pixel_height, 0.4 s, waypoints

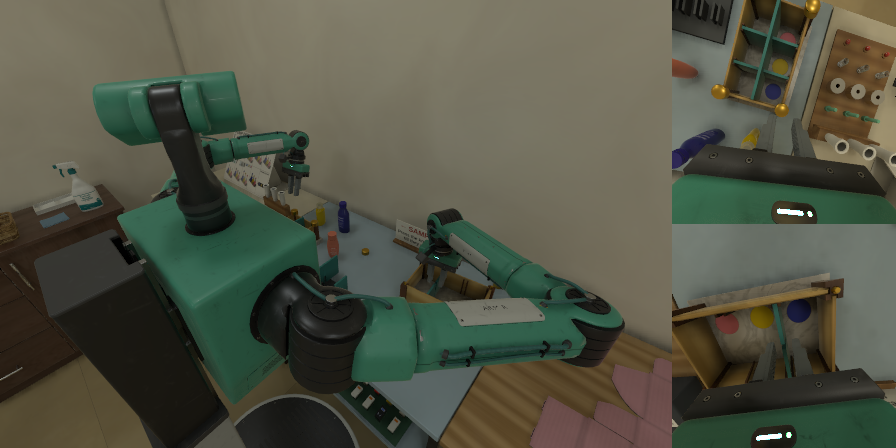R 264 680 671, 1 100 0, -78 1 62, 24. L -209 588 1113, -19 95 -24, -78 0 63, 24. Base. Camera 772, -3 56 83, 100 6 0

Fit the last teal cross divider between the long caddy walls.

R415272125500502500500 L292191184 B500500500
